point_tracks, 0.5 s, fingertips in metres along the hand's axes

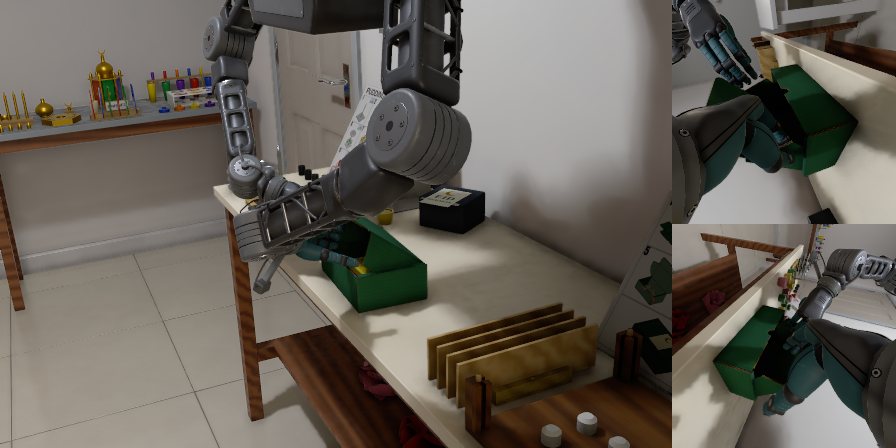R 10 50 1307, 87 27 41, -33 -32 89, 90, tips 15 -5 124, 21 100 126, 4 99 125, -12 100 121. L 10 5 1501, 86 29 42, -33 -32 89, 0, tips 16 -30 124, 20 -45 124, 4 -45 124, -12 -48 121. Base. Camera 1427, -5 -94 -35
0: (280.5, 233.2, 1.257)
1: (351.3, 261.8, 1.258)
2: (330.9, 240.2, 1.356)
3 thumb: (0.015, -0.005, 0.124)
4 index: (0.021, 0.100, 0.126)
5 middle: (0.004, 0.099, 0.125)
6 ring: (-0.012, 0.100, 0.121)
10: (288.3, 208.4, 1.451)
11: (338.3, 224.0, 1.510)
12: (341.5, 227.1, 1.492)
13 thumb: (0.016, -0.030, 0.124)
14 index: (0.020, -0.045, 0.124)
15 middle: (0.004, -0.045, 0.124)
16 ring: (-0.012, -0.048, 0.121)
base: (0.000, 0.000, 0.000)

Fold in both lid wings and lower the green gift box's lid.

0: (302.0, 227.4, 1.207)
1: (363.9, 276.9, 1.180)
2: (358.7, 252.9, 1.285)
4 index: (0.021, 0.100, 0.125)
5 middle: (0.004, 0.100, 0.125)
6 ring: (-0.012, 0.099, 0.121)
10: (288.4, 208.5, 1.451)
11: (338.3, 224.1, 1.510)
12: (341.6, 227.2, 1.493)
13 thumb: (0.017, -0.037, 0.122)
14 index: (0.021, -0.042, 0.122)
15 middle: (0.005, -0.042, 0.123)
